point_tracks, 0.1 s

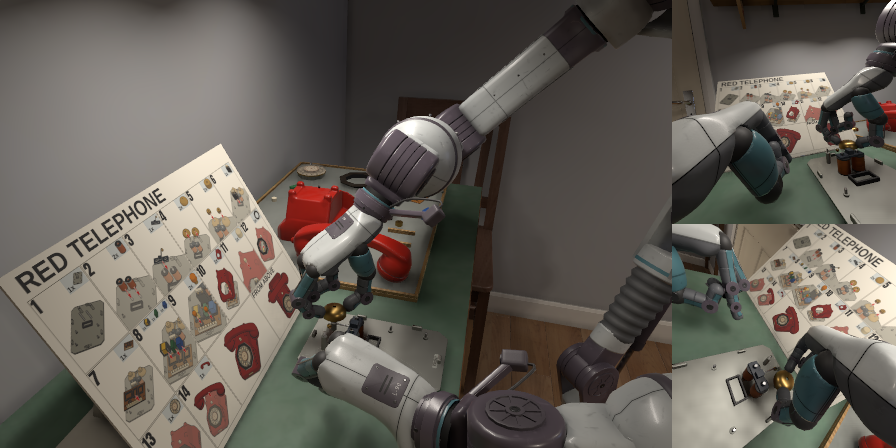R -5 138 768, -1 89 45, -93 15 -32, 17, tips 24 32 134, 26 82 136, 9 56 78. L -11 193 615, -38 34 86, 80 59 12, 0, tips 30 -53 101, 26 -59 153, 8 -54 93. Base. Camera 503, 1 -90 -44
0: (332.7, 244.3, 0.714)
1: (343.0, 308.7, 0.774)
2: (321.0, 313.6, 0.762)
3: (0.024, 0.032, 0.134)
4: (0.026, 0.082, 0.136)
5: (0.009, 0.056, 0.078)
10: (368.5, 368.4, 0.512)
11: (332.7, 381.3, 0.617)
12: (320.0, 372.5, 0.614)
13: (0.030, -0.053, 0.101)
14: (0.026, -0.059, 0.153)
15: (0.008, -0.054, 0.093)
base: (0.000, 0.000, 0.000)

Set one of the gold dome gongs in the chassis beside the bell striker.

0: (332.9, 248.0, 0.715)
1: (338.0, 312.5, 0.773)
2: (325.0, 315.4, 0.766)
3: (0.025, 0.036, 0.131)
4: (0.027, 0.076, 0.133)
10: (368.5, 368.7, 0.512)
11: (332.7, 381.5, 0.616)
12: (319.9, 372.7, 0.614)
13: (0.030, -0.055, 0.100)
14: (0.025, -0.061, 0.154)
